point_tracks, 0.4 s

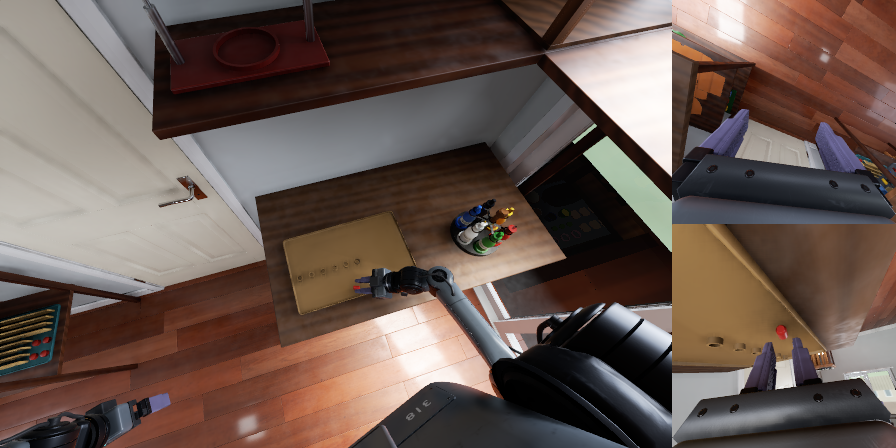R 86 225 884, -72 25 65, -6 91 -41, 25. L -447 438 559, 0 41 91, -85 47 -22, 94. Base. Head -31 66. Camera 943, 0 -41 -91
0: (386.9, 282.1, 0.806)
1: (358.7, 278.8, 0.893)
2: (358.5, 291.6, 0.875)
10: (93.0, 433.4, 0.450)
11: (114.2, 430.3, 0.547)
12: (165.2, 398.3, 0.572)
base: (0.000, 0.000, 0.000)
head: (-0.548, 1.144)

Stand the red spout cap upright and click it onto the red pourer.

0: (385.8, 282.5, 0.818)
1: (358.0, 279.5, 0.905)
2: (357.9, 292.1, 0.886)
head: (-0.546, 1.144)
